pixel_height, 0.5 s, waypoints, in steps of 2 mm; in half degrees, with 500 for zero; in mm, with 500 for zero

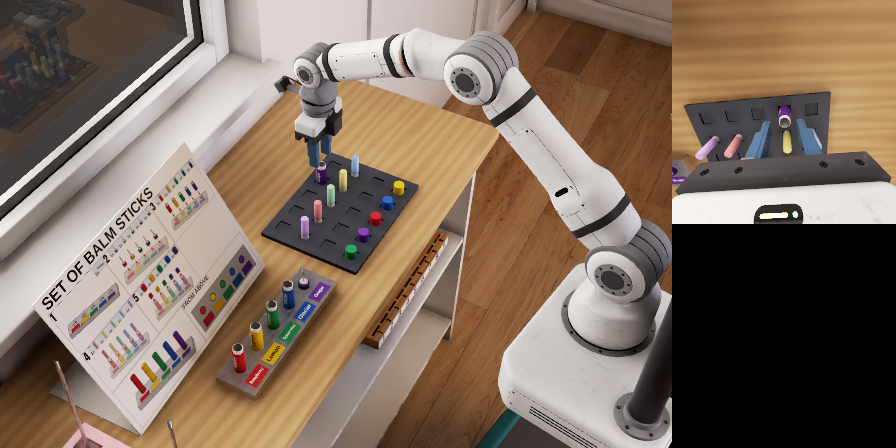R -33 1266 1423, 2 100 -1, 49 0 87, 36. Camera 2148, 0 72 70, 100 0 0

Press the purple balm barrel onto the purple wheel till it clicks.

R319156437500500500500
